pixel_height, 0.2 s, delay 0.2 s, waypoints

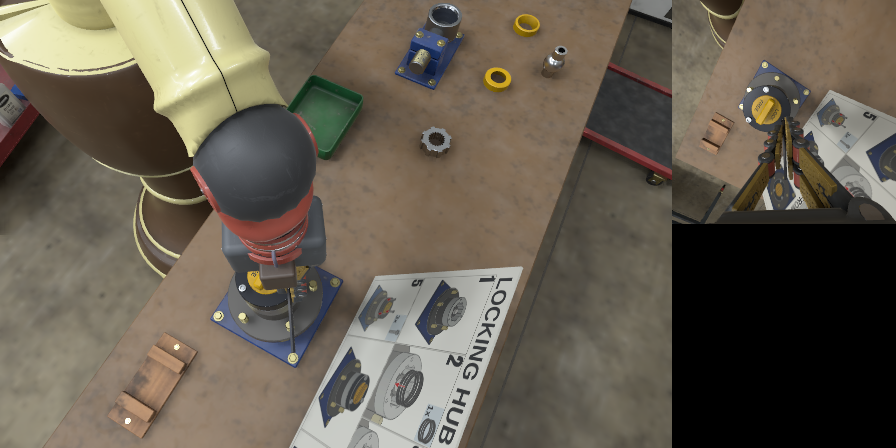R -54 541 159, -1 100 -1, 99 1 11, 4. Camera 726, 1 91 40, 100 -1 0

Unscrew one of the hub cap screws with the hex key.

R290279186500444500496
